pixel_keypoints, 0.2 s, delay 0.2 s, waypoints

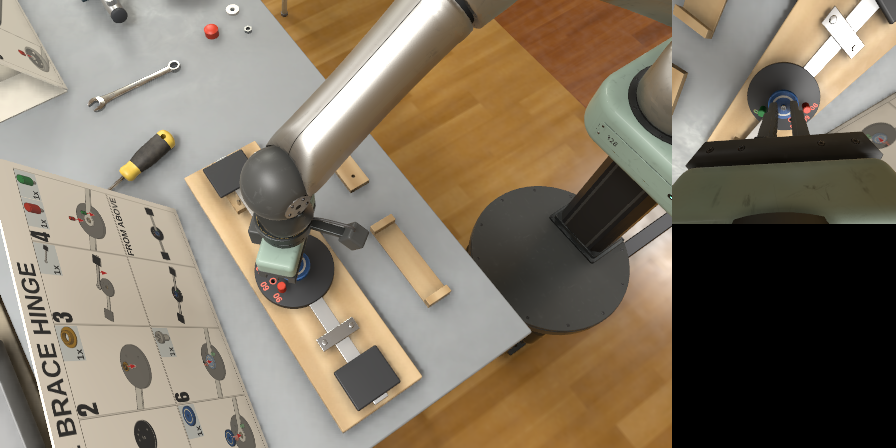R -61 52 784, 0 42 91, -21 89 -41, 17. Camera 791, 1 -43 -90

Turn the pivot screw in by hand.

R449500501458544496455564505
